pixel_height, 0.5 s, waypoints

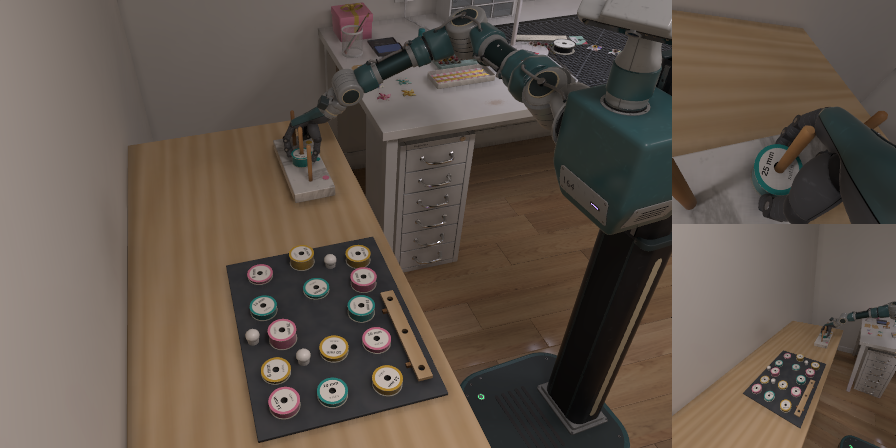R -115 893 1354, -13 95 -28, -91 0 41, 52, tips 16 10 124, 24 78 125, 7 77 125, -10 43 56, -22 42 51. Base. Camera 948, -2 64 76, 100 3 0

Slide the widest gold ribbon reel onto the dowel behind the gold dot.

R298129134500500500511t499497500i500507500m500508500r500498508l501497506 B500500500
